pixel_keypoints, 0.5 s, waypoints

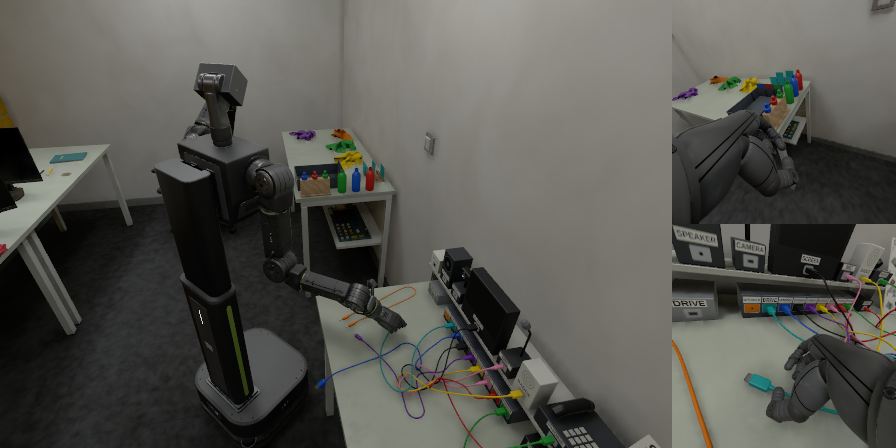R 201 343 1244, 25 52 81, 85 29 -45, 16, tips 14 20 90, 14 59 92, 5 36 63, -8 34 56, -18 33 50. L -372 -247 1732, 41 89 22, -56 44 -70, 4, tips 15 -27 91, 15 -51 92, 6 -36 62, -8 -34 56, -18 -33 50. Base. Camera 980, 1 -85 -53

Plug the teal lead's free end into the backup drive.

R554629521552641521564650518t500499500i500500500m500501501r500500500l499500500 L411388500421424500424421500 B500500500
